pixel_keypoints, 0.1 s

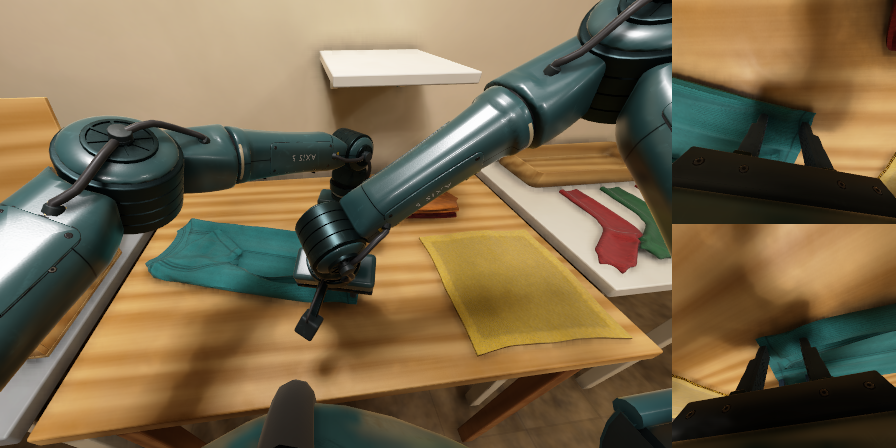R 4 115 458, 5 48 88, -99 -10 11, 43. L 22 45 553, -1 81 58, 99 9 -11, 44. Base. Head -8 40. Camera 1188, 0 -77 -64

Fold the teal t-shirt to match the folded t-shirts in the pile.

R498561510 L511459504524534503495530503 B500500500 E500501
